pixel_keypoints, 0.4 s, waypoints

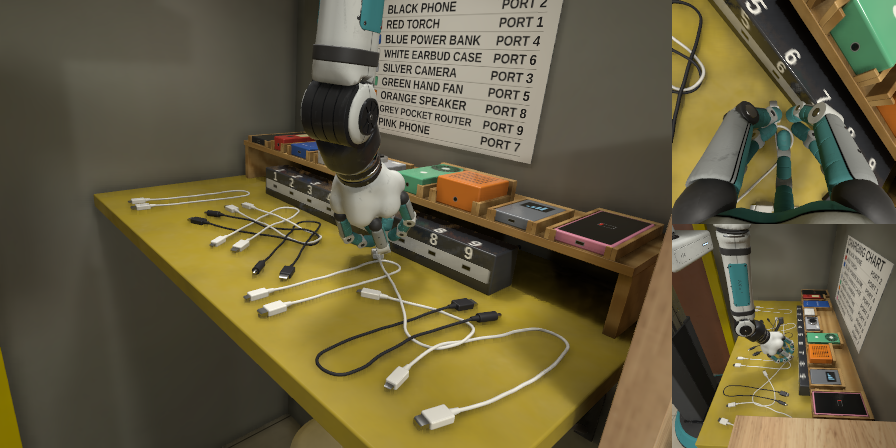R 69 14 719, 26 56 79, 67 48 -56, 20, tips 0 -18 147, 17 -5 146, 10 14 146, -11 14 147, -17 -6 146. Base. Camera 300, 5 -94 -34

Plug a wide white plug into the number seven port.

R541442487531501495558520502t500497500i505499500m502503500r498502500l496499500 B500500500
